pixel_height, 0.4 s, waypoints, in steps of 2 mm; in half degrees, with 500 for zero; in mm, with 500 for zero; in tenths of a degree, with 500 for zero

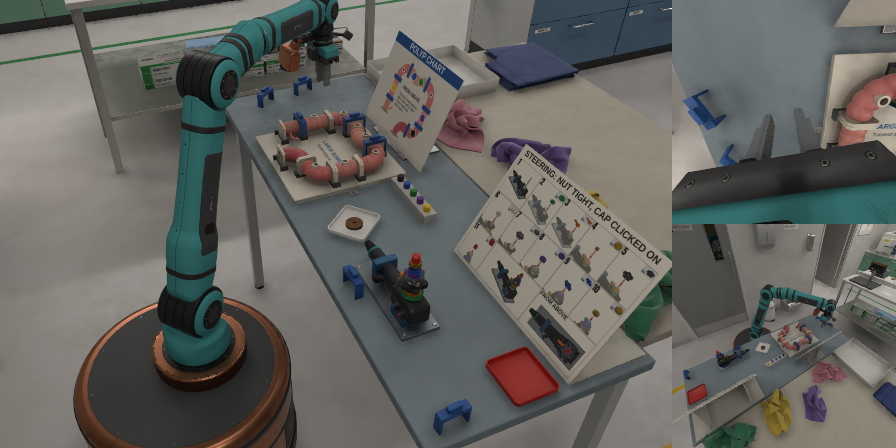R -43 888 1808, 1 100 -1, 56 -2 -83, 28. Base. Camera 1848, 0 63 78, 100 0 0

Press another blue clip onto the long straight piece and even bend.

R301067471501483501500 B500500500
